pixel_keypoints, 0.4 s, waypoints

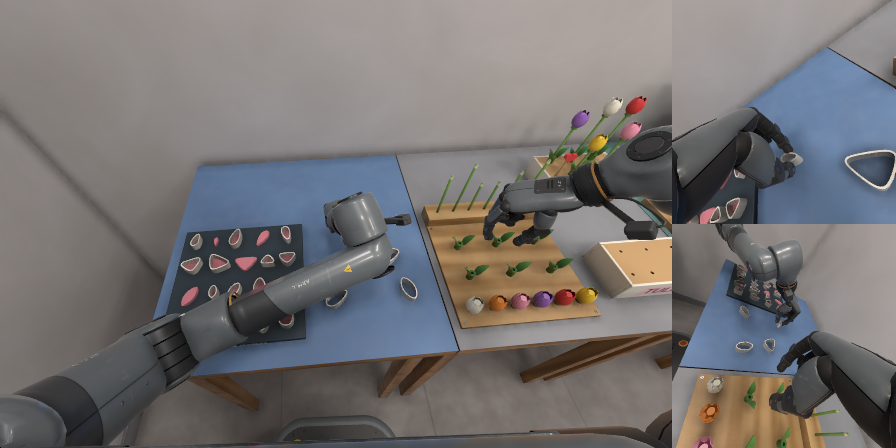R 310 20 547, 0 63 78, -90 -34 26, 19, tips 16 22 124, 26 71 125, 6 44 75, -13 40 67. L 22 25 691, 0 61 79, 28 76 -59, 2, tips 16 -33 123, 25 -59 125, 6 -44 69, -13 -41 61. Base. Head -2 52. Camera 617, 0 -61 -79

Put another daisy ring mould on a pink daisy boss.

R701444500679521499653508501t500500500i500500500m500500499r500500500 L483457489485513493485506488t502493498i499507498m500500497r500499497 B500500500 E499500
